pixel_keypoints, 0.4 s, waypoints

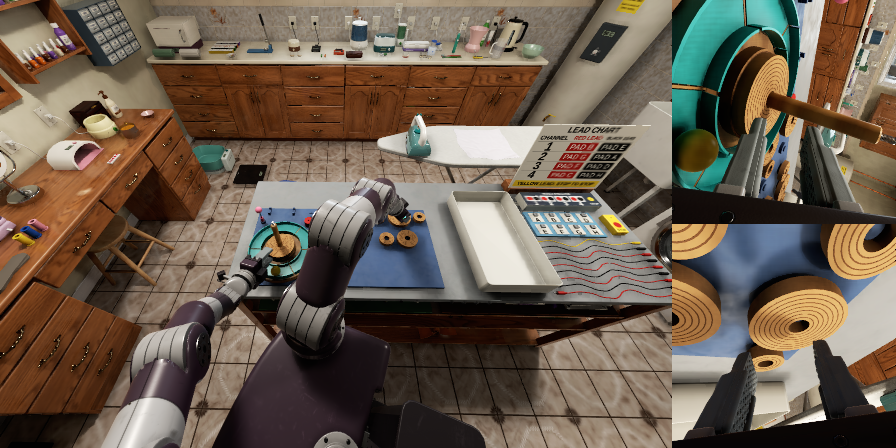R 275 -39 993, 45 17 88, -58 -69 43, 50. L -240 110 835, 27 -44 85, 11 -87 -49, 31. Base. Head -69 52. Camera 848, 0 -61 -79

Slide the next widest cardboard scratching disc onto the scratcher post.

R562478527574498519565480521 L402578432422523398425538418 B500500500 E501500
